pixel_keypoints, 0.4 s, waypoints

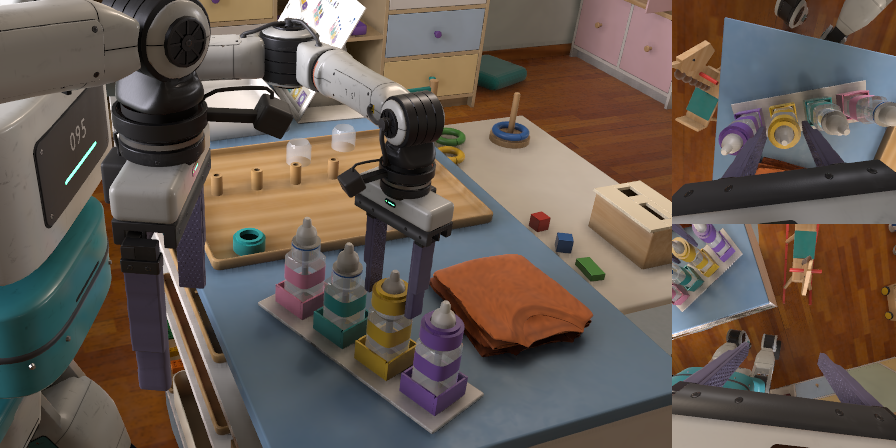R -140 84 690, -5 85 52, -6 52 -85, 128. L 78 96 1075, -5 85 52, -66 -42 62, 66. Base. Camera 760, 5 -85 -52

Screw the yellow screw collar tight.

R331465500 L564491501525602474587604527 B500500500
